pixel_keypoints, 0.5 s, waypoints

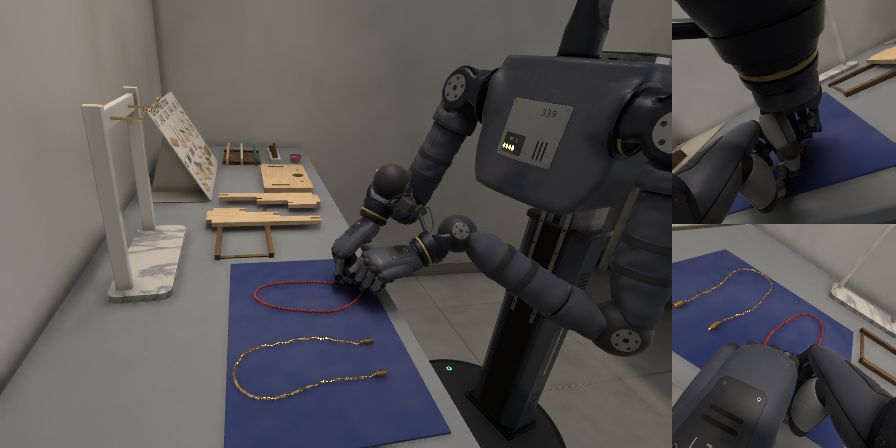R 45 126 779, 15 95 28, -95 21 -23, 0, tips 17 37 106, 19 54 108, 7 45 63, -10 43 56, -22 42 51. L 45 132 764, -49 76 42, 82 25 51, 0, tips 14 -37 106, 19 -54 109, 7 -45 63, -10 -43 57, -22 -42 51. Base. Camera 1249, 8 -91 -42

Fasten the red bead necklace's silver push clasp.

R513509499526589499517594498t504523485i506478481m500500500r500500500l500500500 L554530504526597506516594502t508478485i505523481m500500500r499500499l500500500 B500500500
